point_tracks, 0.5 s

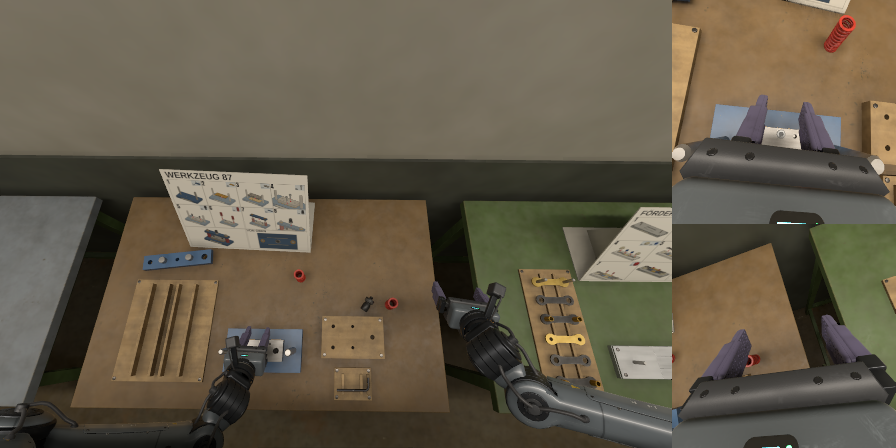R 301 169 702, 10 -30 95, 99 14 -6, 94. L -221 310 798, 4 -33 94, 100 6 -2, 43. Base. Head 0 69. Camera 951, 0 -36 -93
0: (473.7, 321.1, 0.588)
1: (432.8, 287.3, 0.705)
2: (479.1, 294.2, 0.698)
10: (242.2, 366.6, 0.684)
11: (267.9, 333.2, 0.797)
12: (245.9, 331.7, 0.798)
base: (0.000, 0.000, 0.000)
head: (-0.001, 1.202)

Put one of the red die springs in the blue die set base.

10: (272.7, 319.7, 0.717)
11: (296.7, 295.7, 0.828)
12: (273.9, 291.9, 0.832)
